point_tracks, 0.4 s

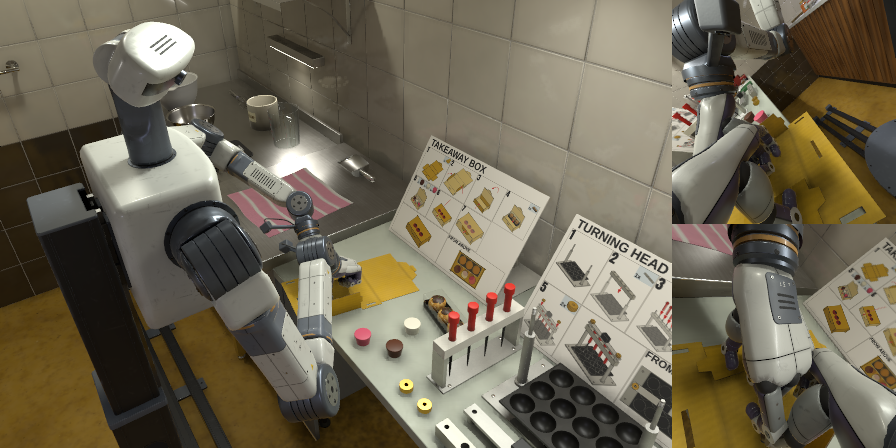R 9 172 1434, 6 83 56, 53 -50 69, 49, tips 16 3 125, 15 92 125, 6 44 74, -9 40 66, -21 40 59. L -48 170 1450, 13 92 37, -32 -31 89, 29, tips 16 -16 107, 16 -77 107, 6 -44 74, -10 -40 66, -21 -39 60. Base. Camera 953, -6 -83 -55
0: (336.0, 252.8, 1.367)
1: (331.2, 298.6, 1.410)
2: (345.7, 282.8, 1.458)
3: (0.016, 0.003, 0.125)
4: (0.015, 0.092, 0.125)
5: (0.006, 0.044, 0.074)
6: (-0.009, 0.040, 0.066)
7: (-0.021, 0.040, 0.059)
10: (309.3, 247.0, 1.406)
11: (313.4, 285.3, 1.472)
12: (319.0, 293.3, 1.429)
13: (0.016, -0.016, 0.107)
14: (0.016, -0.077, 0.107)
15: (0.006, -0.044, 0.074)
16: (-0.010, -0.040, 0.066)
17: (-0.021, -0.039, 0.060)
base: (0.000, 0.000, 0.000)

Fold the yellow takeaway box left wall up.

0: (335.8, 255.0, 1.371)
1: (331.0, 300.8, 1.413)
2: (345.5, 284.9, 1.461)
3: (0.018, 0.004, 0.125)
6: (-0.010, 0.041, 0.066)
10: (310.0, 249.4, 1.408)
11: (314.0, 287.6, 1.474)
12: (319.5, 295.4, 1.431)
13: (0.017, -0.018, 0.107)
15: (0.006, -0.044, 0.075)
16: (-0.010, -0.041, 0.066)
17: (-0.022, -0.039, 0.060)
